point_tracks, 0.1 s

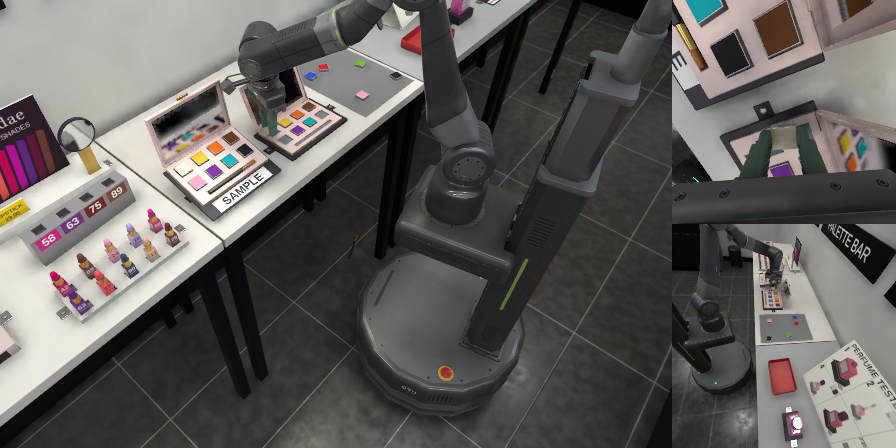R -166 -243 1239, -1 64 77, -54 -65 53, 28. Camera 1708, 1 -64 -77
0: (263.6, 84.2, 1.147)
1: (272.9, 130.7, 1.226)
2: (263.9, 120.2, 1.252)

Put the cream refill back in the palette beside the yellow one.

0: (264.8, 83.4, 1.150)
1: (272.6, 130.1, 1.229)
2: (266.6, 119.3, 1.255)
